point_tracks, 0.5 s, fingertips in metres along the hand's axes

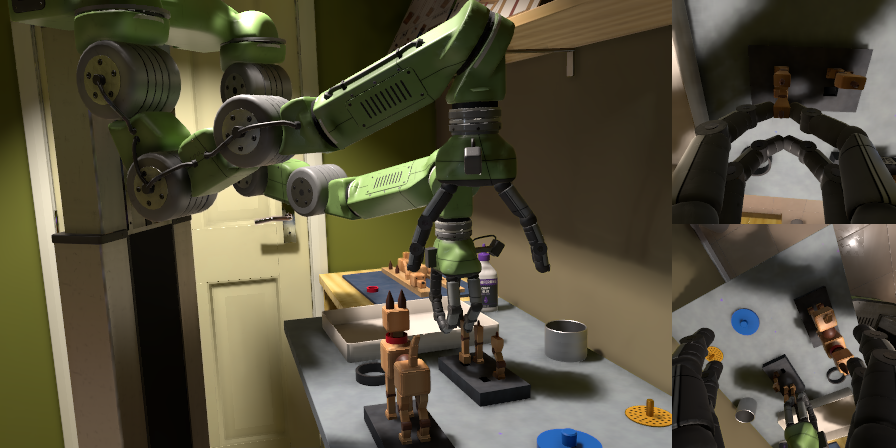R 170 41 746, 5 99 16, -97 1 23, 126, tips 18 -74 147, 18 74 147, -18 74 147, -18 -74 147. L 201 168 1040, 5 98 17, 26 16 -95, 9, tips 18 10 146, 18 -15 146, -18 -5 145, -18 5 145. Base. Camera 436, -5 -99 -16
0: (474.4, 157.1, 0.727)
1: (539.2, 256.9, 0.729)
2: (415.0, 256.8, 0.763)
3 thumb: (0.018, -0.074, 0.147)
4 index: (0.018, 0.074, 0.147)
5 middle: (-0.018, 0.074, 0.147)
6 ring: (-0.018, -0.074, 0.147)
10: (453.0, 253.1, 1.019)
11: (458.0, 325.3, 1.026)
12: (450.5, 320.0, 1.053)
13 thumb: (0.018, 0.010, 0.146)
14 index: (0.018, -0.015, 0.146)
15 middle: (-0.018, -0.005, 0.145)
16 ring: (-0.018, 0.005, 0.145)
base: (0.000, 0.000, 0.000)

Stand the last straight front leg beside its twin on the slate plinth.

0: (474.4, 157.2, 0.727)
1: (539.1, 257.0, 0.729)
2: (415.0, 256.8, 0.762)
10: (453.2, 259.5, 1.020)
11: (457.0, 330.7, 1.032)
12: (451.8, 326.9, 1.051)
13 thumb: (0.018, -0.004, 0.140)
14 index: (0.018, 0.006, 0.138)
15 middle: (-0.018, 0.012, 0.136)
16 ring: (-0.018, -0.012, 0.136)
